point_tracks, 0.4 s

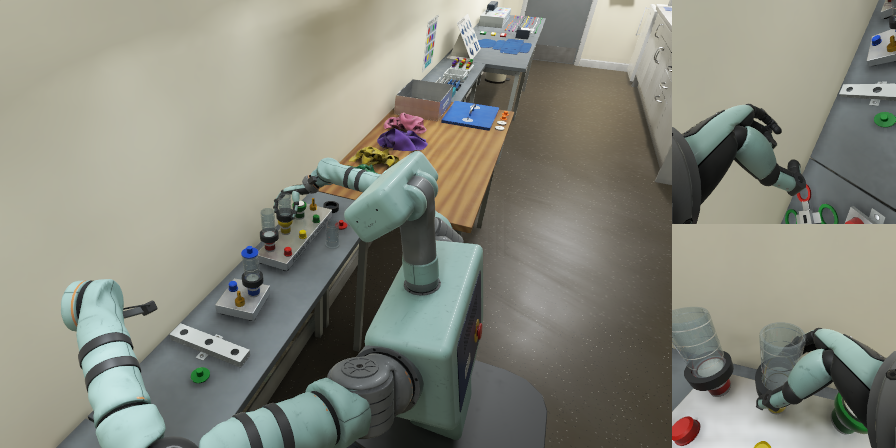R -175 -39 1570, -35 94 -3, -86 -30 42, 53, tips 12 0 105, 18 65 105, 3 68 105. L -426 224 888, -2 83 55, 64 43 -63, 29, tips 13 -11 91, 13 -68 92, 5 -36 62. Base. Camera 1764, 2 -83 -56
0: (295.0, 177.6, 1.574)
1: (291.3, 214.6, 1.554)
2: (273.5, 208.1, 1.585)
3: (0.012, 0.000, 0.105)
4: (0.018, 0.065, 0.105)
5: (0.003, 0.068, 0.105)
10: (91.0, 294.4, 0.822)
11: (112.6, 350.0, 0.873)
12: (103.8, 334.6, 0.904)
13: (0.013, -0.011, 0.091)
14: (0.013, -0.068, 0.092)
15: (0.005, -0.036, 0.062)
base: (0.000, 0.000, 0.000)

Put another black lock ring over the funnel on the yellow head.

0: (297.5, 181.2, 1.575)
1: (288.9, 217.0, 1.562)
2: (276.4, 210.9, 1.592)
3: (0.012, 0.013, 0.106)
4: (0.018, 0.054, 0.104)
5: (0.003, 0.067, 0.104)
10: (90.9, 294.6, 0.821)
11: (112.5, 350.1, 0.873)
12: (103.7, 334.8, 0.903)
13: (0.013, -0.010, 0.091)
